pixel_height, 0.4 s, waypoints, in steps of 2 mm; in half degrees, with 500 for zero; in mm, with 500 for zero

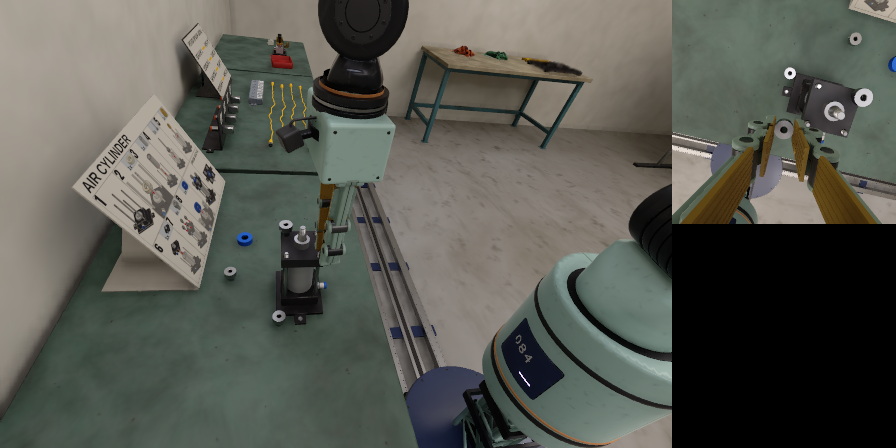R 33 375 385, 0 100 0, -25 0 97, 24. Camera 1433, 8 64 76, 99 -12 0

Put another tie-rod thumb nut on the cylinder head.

R326239532500429499491
